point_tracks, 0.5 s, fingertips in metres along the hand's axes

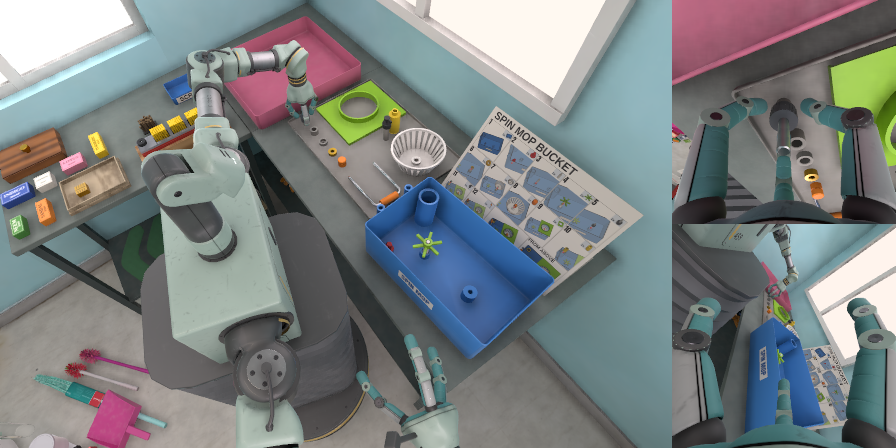R 117 238 656, -32 -76 56, 83 -51 -21, 142, tips 0 -82 147, 71 41 147, -71 41 147. L -112 -387 1339, 7 51 86, 72 -63 31, 44, tips 0 30 146, 26 -15 147, -26 -15 146. Base. Camera 984, -8 -51 -86
0: (433.4, 431.7, 0.589)
1: (362.3, 377.4, 0.673)
2: (442.8, 337.8, 0.639)
3 thumb: (0.000, -0.082, 0.147)
4 index: (0.071, 0.041, 0.147)
5 middle: (-0.071, 0.041, 0.147)
10: (298.5, 87.7, 1.236)
11: (310.3, 110.4, 1.349)
12: (297.2, 119.9, 1.329)
13 thumb: (0.000, 0.030, 0.146)
14 index: (0.026, -0.015, 0.147)
15 middle: (-0.026, -0.015, 0.146)
base: (0.000, 0.000, 0.000)

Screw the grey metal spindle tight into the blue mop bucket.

0: (433.4, 431.7, 0.589)
1: (362.3, 377.5, 0.673)
2: (442.8, 337.9, 0.639)
10: (298.6, 88.0, 1.236)
11: (308.9, 111.8, 1.347)
12: (298.9, 119.0, 1.332)
13 thumb: (0.000, 0.022, 0.146)
14 index: (0.018, -0.011, 0.147)
15 middle: (-0.020, -0.012, 0.146)
